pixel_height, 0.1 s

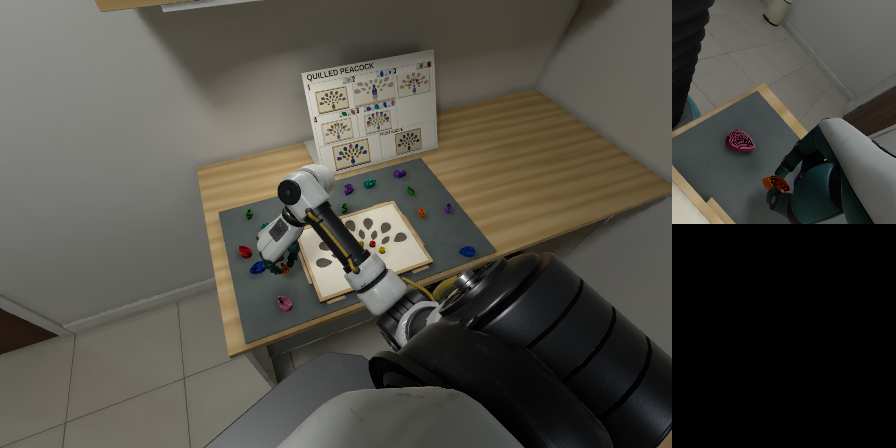R -114 636 356, 0 100 0, -80 0 -60, 5, tips 15 31 124, 16 58 126, 7 44 69, -10 41 61, -22 40 55. Base. Head -40 52. Camera 700, 1 80 60, 100 -1 0

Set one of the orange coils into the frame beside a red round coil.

R309251067500482500495t500504499i500497499m500500500r500500500l500500500
